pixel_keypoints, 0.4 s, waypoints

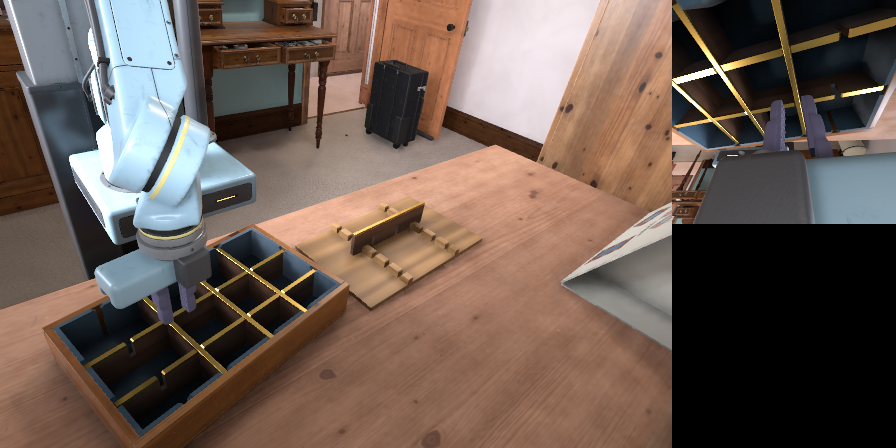R -181 93 501, -9 82 56, -66 37 -65, 18. Camera 460, 9 -82 -56

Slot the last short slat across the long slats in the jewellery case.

R413433600429549577400558598
